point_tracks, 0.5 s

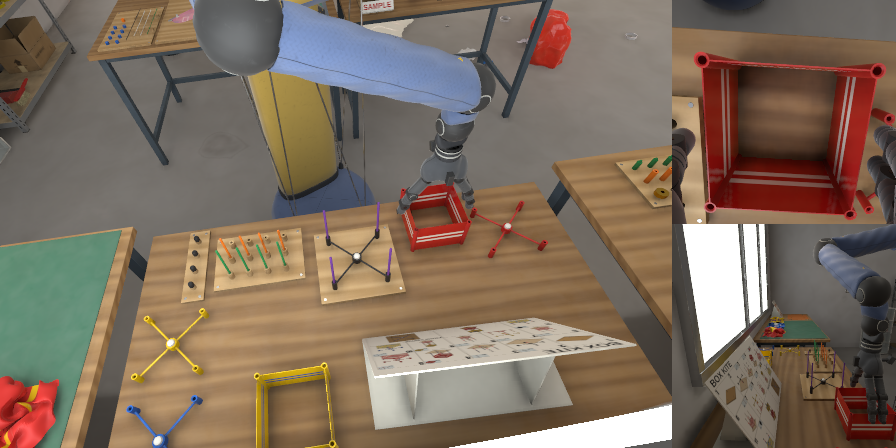R 268 -55 970, 6 60 80, 99 -14 3, 152, tips 0 -92 176, 15 91 178, -15 90 178. Base. Camera 869, -7 -60 -80
0: (442.1, 170.7, 0.874)
1: (402.8, 206.9, 0.967)
2: (465.5, 198.1, 0.972)
3: (0.000, -0.092, 0.176)
4: (0.015, 0.091, 0.178)
5: (-0.015, 0.090, 0.178)
base: (0.000, 0.000, 0.000)

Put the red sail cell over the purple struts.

0: (441.7, 172.4, 0.879)
1: (402.9, 208.3, 0.972)
2: (465.0, 199.5, 0.976)
3: (0.000, -0.087, 0.176)
4: (0.015, 0.086, 0.178)
5: (-0.015, 0.086, 0.178)
